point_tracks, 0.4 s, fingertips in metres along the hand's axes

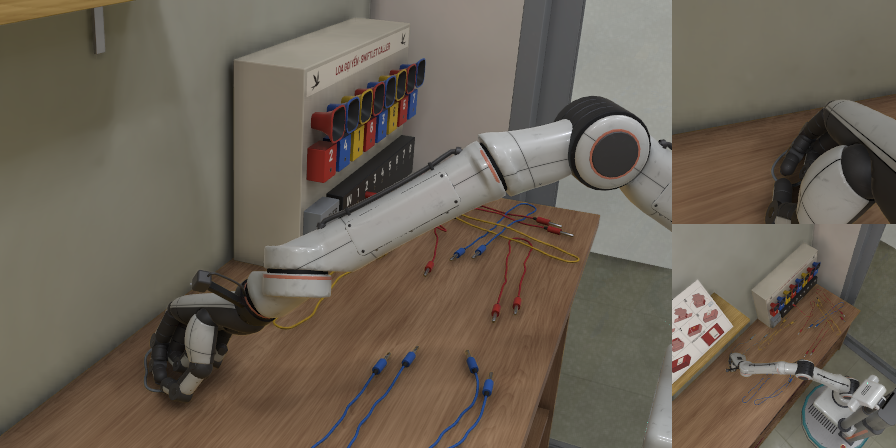R -246 236 1215, -45 89 11, -50 -34 80, 0, tips 25 52 152, 27 80 154, 9 62 103, -14 57 92, -30 56 83. Base. Camera 684, 4 -93 -37
0: (197.9, 315.5, 1.202)
1: (163.8, 393.4, 1.207)
2: (159.1, 386.3, 1.223)
3 thumb: (0.025, 0.052, 0.152)
4 index: (0.027, 0.080, 0.154)
5 middle: (0.009, 0.062, 0.103)
6 ring: (-0.014, 0.057, 0.092)
7 little: (-0.030, 0.056, 0.083)
base: (0.000, 0.000, 0.000)

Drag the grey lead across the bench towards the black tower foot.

0: (198.1, 318.1, 1.204)
1: (164.1, 396.6, 1.207)
2: (158.4, 387.9, 1.226)
3 thumb: (0.024, 0.049, 0.156)
4 index: (0.025, 0.084, 0.157)
5 middle: (0.009, 0.062, 0.106)
6 ring: (-0.014, 0.058, 0.094)
7 little: (-0.030, 0.055, 0.085)
